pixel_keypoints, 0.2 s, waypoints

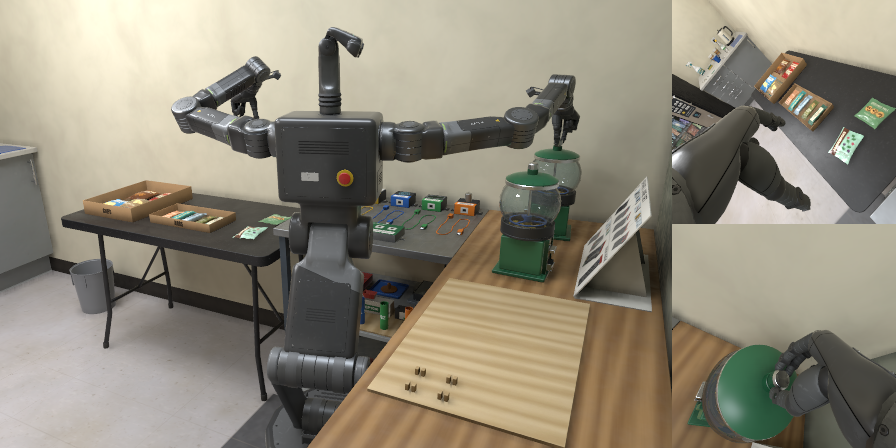R 777 -293 1890, 2 94 33, 59 -28 76, 21, tips 15 27 124, 23 63 125, 6 62 125, -10 43 56, -22 42 51. L -337 -392 2067, 2 94 34, 70 23 -68, 96, tips 15 12 123, 24 -104 125, 6 -106 125, -10 -40 66, -21 -39 60. Base. Camera 718, -2 -94 -33

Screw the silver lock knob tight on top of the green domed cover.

R724322500717374505722373495t503523493i498489496m500488494r500500500l500500500 L409298500t500500500i500498499m500500500r500500500l500500500 B500500500
